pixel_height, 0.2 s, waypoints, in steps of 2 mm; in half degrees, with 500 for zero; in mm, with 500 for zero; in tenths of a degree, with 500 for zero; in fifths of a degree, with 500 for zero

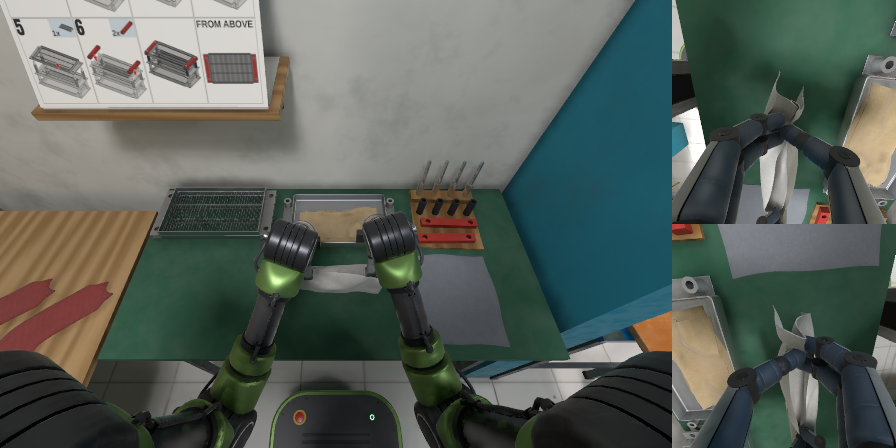R 89 652 342, 0 100 -1, 0 -1 -100, 0, tips 0 13 137, 12 22 145, -12 17 144. L -74 654 326, 0 100 -1, 0 1 100, 0, tips 0 5 142, 12 -7 144, -12 -6 145. Base. Head 0 55. Camera 1573, 0 82 57, 100 0 0

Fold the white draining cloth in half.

R372256459500500500500t500506496i500487496m500494498 L305262458501500500500t500486493i500511495m500514493 B500500500
